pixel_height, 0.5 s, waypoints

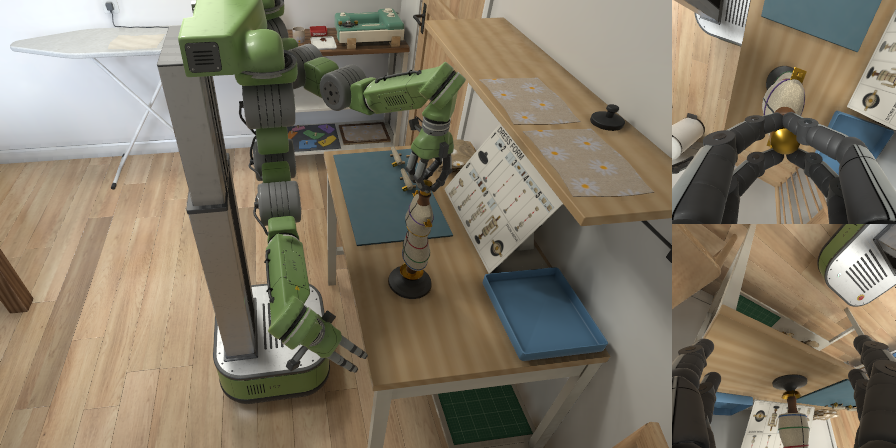R 1 928 628, 30 86 42, -75 -6 66, 126, tips 18 -74 147, 18 74 147, -18 74 147, -18 -74 147. L 223 684 914, 0 100 0, 91 0 42, 0, tips 20 5 144, 18 -7 146, -18 -7 144, -18 10 146. Base. Camera 1049, 0 67 75, 100 -1 0

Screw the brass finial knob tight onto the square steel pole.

R333340121i500500500m500500500r500500500 L425182365500638500500t499492496i500519491m500514493r500480491 B500499500
